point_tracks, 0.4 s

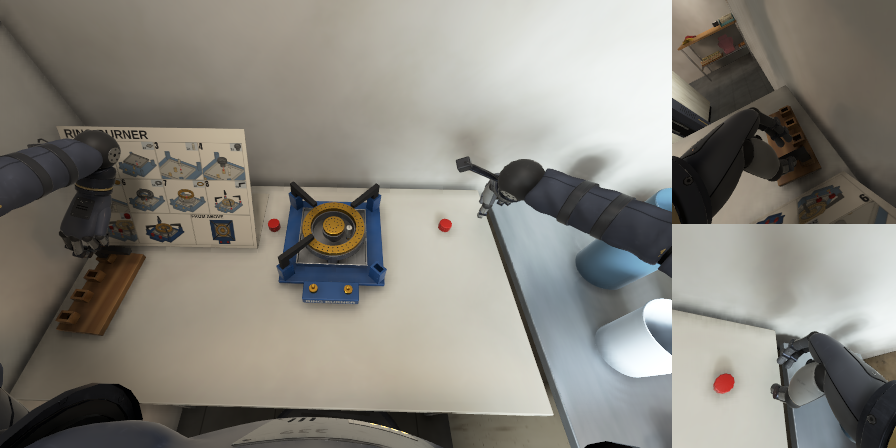R 372 -43 741, 0 59 81, 52 -69 50, 32, tips 15 23 124, 24 70 125, 7 71 126, -10 40 66, -22 39 60. L -549 38 663, -31 52 79, 11 -81 58, 23, tips 15 -28 125, 24 -66 126, 6 -66 126, -10 -40 66, -22 -39 60. Base. Head 6 54. Camera 672, 0 -58 -81
0: (505.5, 171.2, 0.643)
1: (480.1, 212.9, 0.728)
2: (485.7, 199.3, 0.754)
3: (0.015, 0.023, 0.124)
4: (0.024, 0.070, 0.125)
5: (0.007, 0.071, 0.126)
6: (-0.010, 0.040, 0.066)
7: (-0.022, 0.039, 0.060)
10: (69.6, 210.3, 0.568)
11: (96.8, 232.2, 0.675)
12: (85.8, 248.2, 0.651)
13: (0.015, -0.028, 0.125)
14: (0.024, -0.066, 0.126)
15: (0.006, -0.066, 0.126)
16: (-0.010, -0.040, 0.066)
17: (-0.022, -0.039, 0.060)
base: (0.000, 0.000, 0.000)
head: (0.099, 0.950)

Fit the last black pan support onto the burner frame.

0: (505.4, 171.2, 0.643)
1: (480.1, 212.9, 0.728)
2: (485.7, 199.2, 0.754)
4: (0.024, 0.071, 0.125)
5: (0.007, 0.071, 0.125)
7: (-0.021, 0.039, 0.060)
10: (81.0, 219.5, 0.592)
11: (105.5, 239.2, 0.700)
12: (95.1, 255.0, 0.675)
14: (0.025, -0.066, 0.126)
17: (-0.021, -0.039, 0.060)
head: (0.098, 0.950)
